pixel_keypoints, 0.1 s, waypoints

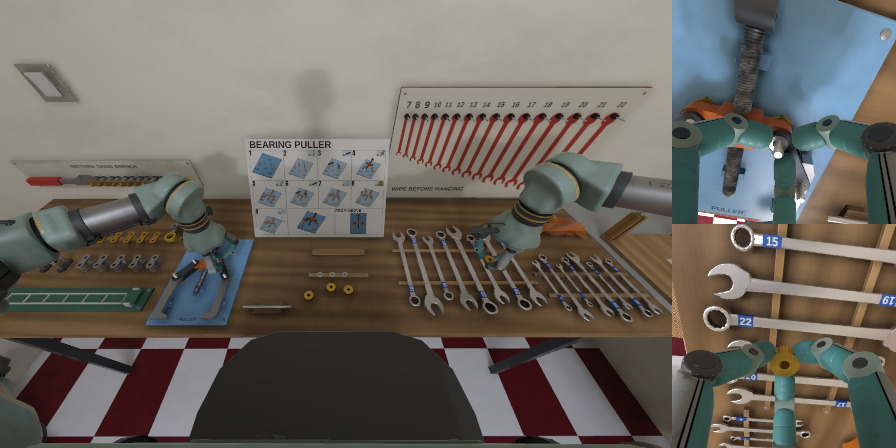R 383 88 557, 0 69 73, 40 -67 63, 19, tips 0 -17 146, 15 9 146, -16 10 146. L -325 106 633, 0 70 72, 71 -51 49, 19, tips 0 16 132, 16 -9 132, -16 -8 133. Base. Head 0 46. Camera 566, 0 -69 -73

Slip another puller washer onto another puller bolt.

R680503498652556508652546491t499512494i482491490m519490489 L366511496392546501376561495t500501500i501499501m499500500 B500500500 E502500
